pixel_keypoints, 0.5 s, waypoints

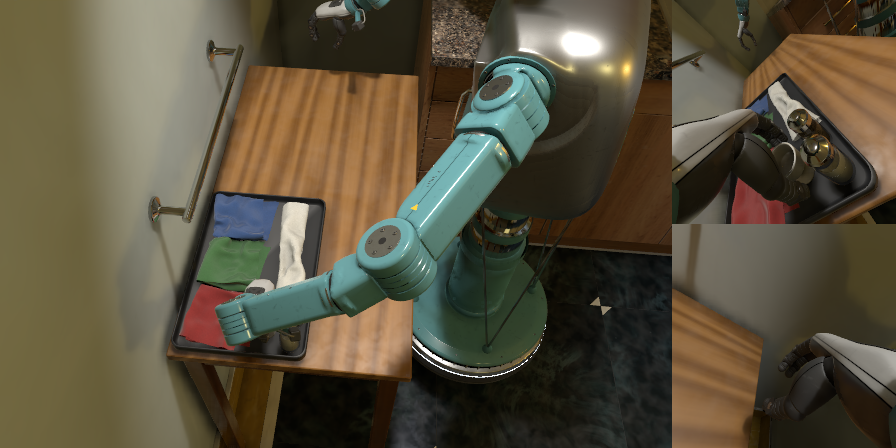R -27 -490 1582, -13 53 84, -88 -45 15, 45, tips 15 16 124, 21 77 125, 4 77 125. L -137 185 1169, 0 59 81, 0 81 -59, 68, tips 15 -5 124, 21 -88 125, 4 -88 125. Base. Camera 1107, 0 -59 -81

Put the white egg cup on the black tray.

R494169500499232500479219500t500500500i500499500m500499500 L421578474426658474430594479t500501500i500497500m500498500 B500500500
